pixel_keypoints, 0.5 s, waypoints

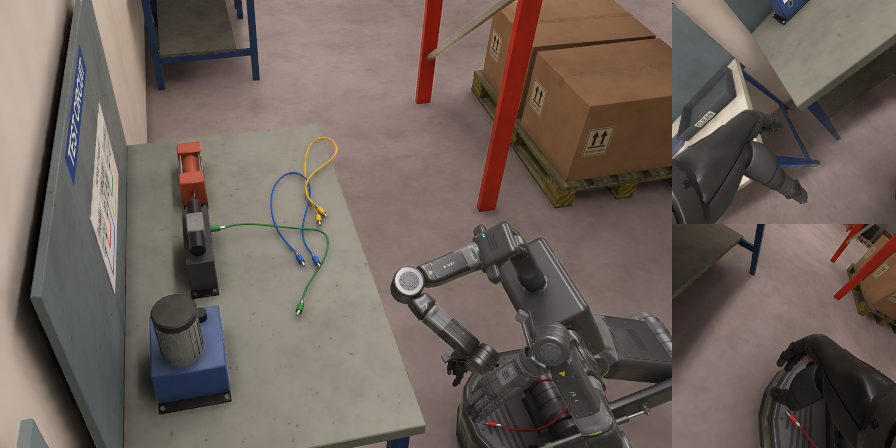R 371 482 2110, -16 81 57, -4 -58 81, 31, tips 15 23 125, 24 70 126, 6 70 125, -10 40 66, -22 39 59. L 359 398 1505, 11 72 69, 97 -23 8, 96, tips 15 12 123, 21 -106 124, 4 -106 125, -13 -107 122, -28 -104 102. Base. Camera 2264, 1 -74 -67

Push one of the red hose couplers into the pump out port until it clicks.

R672746525658786531659762531t500500500r500500500l500500500 L660717500682753500633772500 B500500500
